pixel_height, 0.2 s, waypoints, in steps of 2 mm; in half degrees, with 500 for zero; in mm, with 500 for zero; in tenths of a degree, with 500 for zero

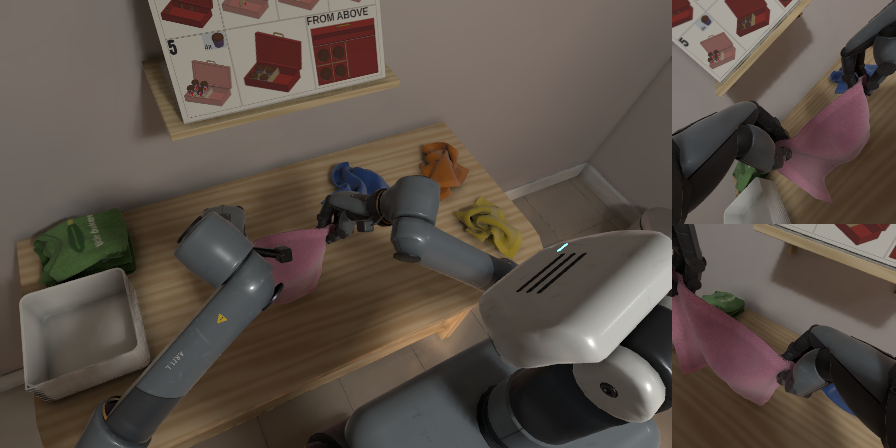R 57 725 488, -29 94 -20, -54 1 84, 0, tips 16 44 121, 24 56 124, 6 56 124, -13 52 121. L -106 662 406, 0 100 4, 17 4 -98, 0, tips 16 -44 121, 24 -57 124, 6 -56 124, -13 -52 121. Base. Camera 1757, 8 81 58, 100 -10 0

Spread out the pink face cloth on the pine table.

R332237519507504489500t506529484i498481491m500491496r500500500 L233259541498488501500t505471484i498519492m500511495r500500500 B500500500
